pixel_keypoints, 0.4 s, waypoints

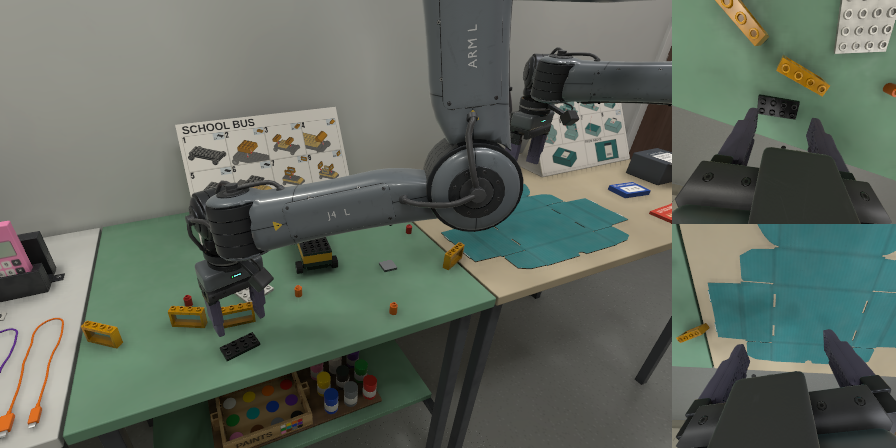R 445 -147 955, 0 86 51, 80 -31 51, 94. L -166 160 681, 1 86 52, 82 -30 49, 62. Base. Camera 1332, 0 -86 -51

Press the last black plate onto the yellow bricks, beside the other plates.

R695333500 L390563492421633492377664491
